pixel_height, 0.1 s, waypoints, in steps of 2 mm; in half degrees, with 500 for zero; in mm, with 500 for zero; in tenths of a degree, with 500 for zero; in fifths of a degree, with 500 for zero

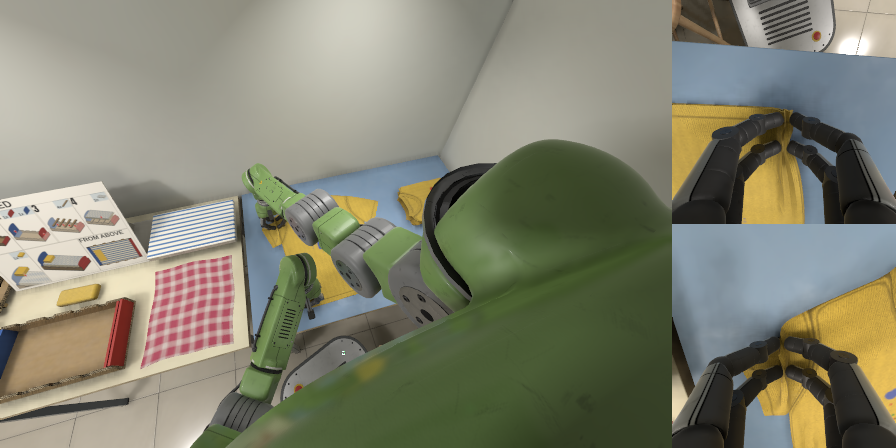R -234 803 506, 0 100 0, 95 0 30, 3, tips 18 -11 144, 18 8 143, -18 9 143, -18 -9 143. L -91 803 213, 0 100 0, -95 0 -31, 5, tips 18 13 145, 18 -8 144, -18 -10 144, -18 11 144. Base. Head -36 58. Camera 1597, 0 85 53, 100 0 0

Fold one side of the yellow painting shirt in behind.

R275222397500500500525t500489502i500514504m500514503r500486503 L307298397500501500523t500509502i500486502m500487502r500512502 B500500500 E504495
